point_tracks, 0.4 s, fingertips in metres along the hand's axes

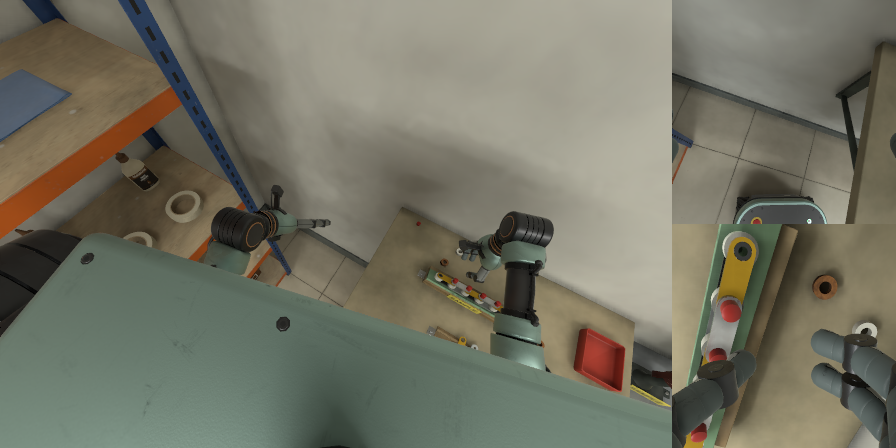R 389 120 727, -1 46 89, 17 -88 45, 33, tips 0 -26 146, 12 24 147, -12 25 147. L -97 -16 674, 34 -11 93, 93 18 -32, 126, tips 0 75 145, 12 -74 147, -12 -74 147. Base. Camera 1687, 0 -46 -89
0: (492.3, 249.4, 0.620)
1: (469.6, 273.2, 0.715)
2: (468.3, 255.8, 0.739)
3 thumb: (0.000, -0.026, 0.146)
4 index: (0.012, 0.024, 0.147)
5 middle: (-0.012, 0.025, 0.147)
10: (273.9, 221.7, 0.562)
11: (324.0, 221.8, 0.651)
12: (275.8, 212.6, 0.697)
13 thumb: (0.000, 0.075, 0.145)
14 index: (0.012, -0.074, 0.147)
15 middle: (-0.012, -0.074, 0.147)
base: (0.000, 0.000, 0.000)

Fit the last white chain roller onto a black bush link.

0: (488.3, 234.8, 0.686)
1: (470.0, 258.4, 0.781)
2: (465.4, 242.5, 0.805)
10: (273.9, 221.7, 0.562)
11: (324.1, 221.8, 0.651)
12: (275.9, 212.7, 0.697)
